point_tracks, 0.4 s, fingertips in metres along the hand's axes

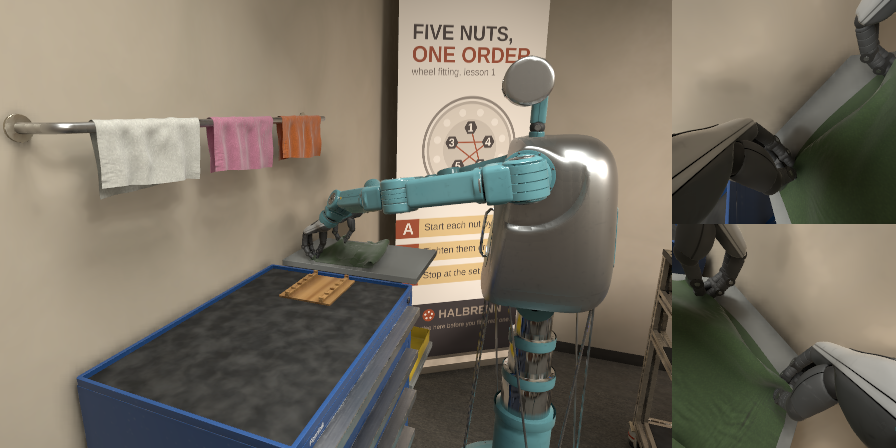R 31 62 1655, -1 97 25, -96 -8 27, 0, tips 16 46 120, 21 59 123, 4 58 123. L -70 104 1487, -1 97 26, 87 14 -47, 0, tips 16 -42 123, 22 -54 124, 5 -52 123. Base. Camera 1439, -1 -97 -24
0: (343.8, 208.4, 1.625)
1: (345.8, 239.8, 1.653)
2: (340.7, 239.3, 1.658)
3 thumb: (0.016, 0.046, 0.120)
4 index: (0.021, 0.059, 0.123)
5 middle: (0.004, 0.058, 0.123)
10: (314.1, 219.5, 1.456)
11: (316.8, 254.3, 1.482)
12: (311.8, 253.3, 1.492)
13 thumb: (0.016, -0.042, 0.123)
14 index: (0.022, -0.054, 0.124)
15 middle: (0.005, -0.052, 0.123)
base: (0.000, 0.000, 0.000)

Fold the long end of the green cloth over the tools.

0: (344.6, 210.0, 1.627)
1: (346.9, 241.3, 1.654)
2: (341.8, 240.9, 1.660)
3 thumb: (0.018, 0.060, 0.114)
4 index: (0.020, 0.046, 0.119)
5 middle: (0.004, 0.053, 0.122)
10: (314.1, 220.6, 1.457)
11: (316.9, 255.5, 1.483)
12: (311.8, 254.5, 1.493)
13 thumb: (0.018, -0.064, 0.113)
14 index: (0.020, -0.040, 0.118)
15 middle: (0.005, -0.047, 0.121)
